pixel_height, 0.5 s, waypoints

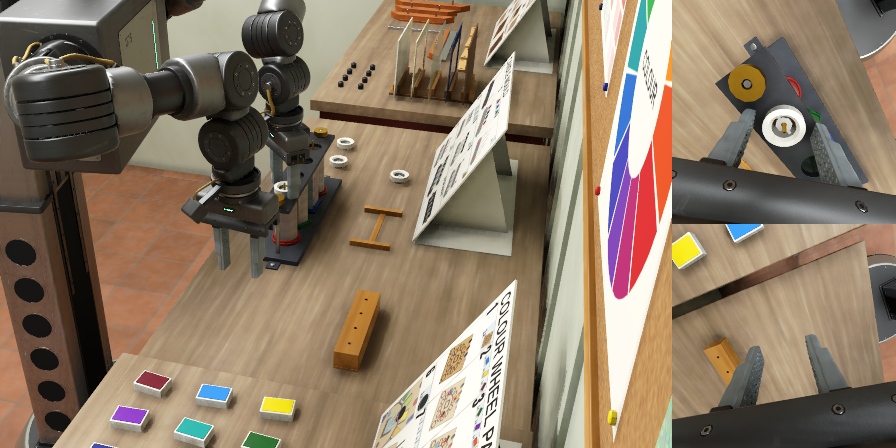R -130 678 994, 0 100 0, -93 0 38, 44. L -83 728 1335, 0 100 0, -49 0 87, 58. Base. Camera 860, 1 52 85, 100 -2 0

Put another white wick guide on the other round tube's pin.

R240263182 L287158175500495500500 B500500500
